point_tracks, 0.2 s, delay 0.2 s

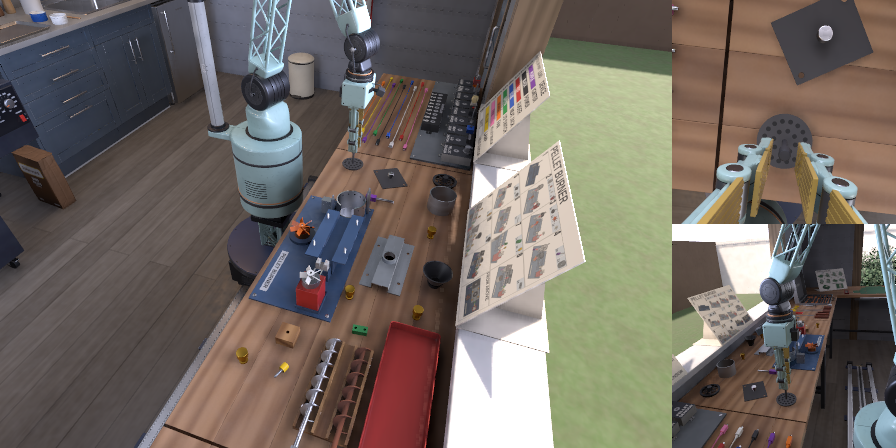R 67 -291 1428, -3 74 67, -32 62 -71, 28. Base. Camera 823, 3 -75 -66
0: (355.9, 111.4, 1.348)
1: (355.5, 139.3, 1.445)
2: (351.7, 145.6, 1.411)
base: (0.000, 0.000, 0.000)

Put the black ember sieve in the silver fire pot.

0: (355.4, 115.8, 1.358)
1: (355.0, 143.2, 1.455)
2: (351.2, 149.5, 1.421)
